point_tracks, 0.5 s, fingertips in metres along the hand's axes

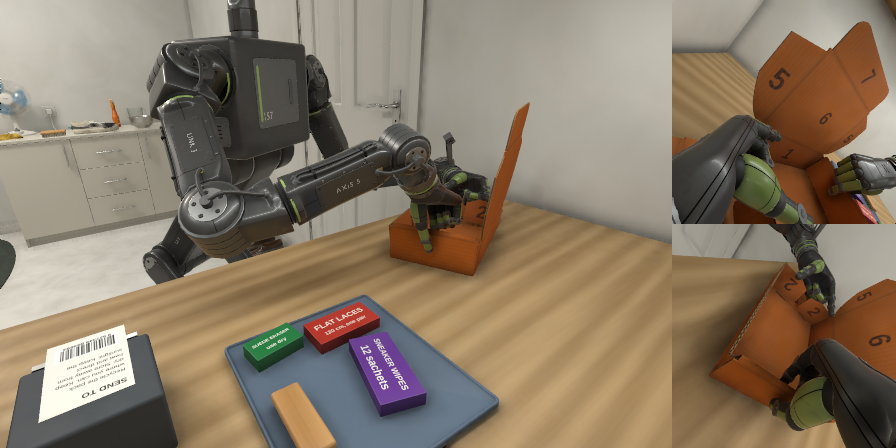R 185 36 699, 16 95 29, 60 -32 73, 5, tips 15 33 124, 16 60 124, 7 44 67, -10 41 60, -21 40 55. L 302 -68 854, -51 44 -74, -86 -16 49, 70, tips 15 12 123, 15 -101 125, 6 -43 74, -10 -40 66, -22 -39 60. Base. Camera 349, -3 -93 -38
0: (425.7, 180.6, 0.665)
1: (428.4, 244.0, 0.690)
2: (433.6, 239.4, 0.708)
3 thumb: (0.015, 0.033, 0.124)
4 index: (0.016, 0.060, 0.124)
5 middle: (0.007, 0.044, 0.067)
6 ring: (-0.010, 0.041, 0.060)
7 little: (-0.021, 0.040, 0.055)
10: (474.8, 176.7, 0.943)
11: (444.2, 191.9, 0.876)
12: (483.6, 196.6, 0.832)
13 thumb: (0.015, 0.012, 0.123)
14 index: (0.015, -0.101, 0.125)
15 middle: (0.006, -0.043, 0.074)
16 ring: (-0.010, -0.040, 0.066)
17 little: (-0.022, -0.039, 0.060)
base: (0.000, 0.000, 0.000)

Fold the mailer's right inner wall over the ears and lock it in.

0: (425.9, 177.5, 0.663)
1: (429.0, 240.7, 0.690)
2: (433.2, 237.0, 0.704)
3 thumb: (0.018, 0.062, 0.111)
4 index: (0.021, 0.033, 0.111)
5 middle: (0.007, 0.045, 0.063)
6 ring: (-0.010, 0.042, 0.057)
7 little: (-0.021, 0.041, 0.052)
10: (474.9, 176.9, 0.943)
11: (444.2, 192.0, 0.876)
12: (483.9, 196.7, 0.831)
13 thumb: (0.015, 0.013, 0.123)
14 index: (0.015, -0.106, 0.123)
15 middle: (0.006, -0.044, 0.074)
17 little: (-0.021, -0.039, 0.059)
